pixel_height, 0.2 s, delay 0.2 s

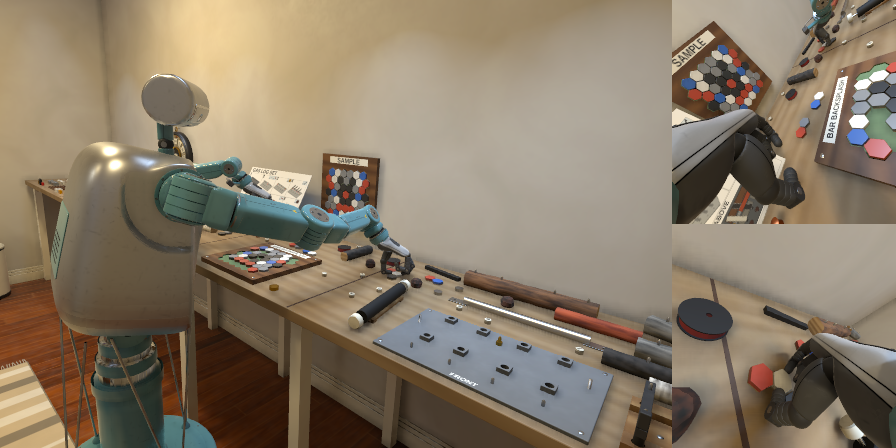R 219 446 1213, 4 100 -1, 100 -4 -8, 16, tips 17 25 106, 17 67 108, 6 44 71. L -274 331 1500, 4 100 1, -99 5 -16, 23, tips 16 -20 106, 16 -73 107, 7 -43 74. Base. Camera 446, 1 22 97, 100 -5 0

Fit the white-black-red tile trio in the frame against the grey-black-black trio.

R396273009500500500485t501510496i502489496m500500496 L261216115500500500501t500500500i500500501m500499500 B500500500
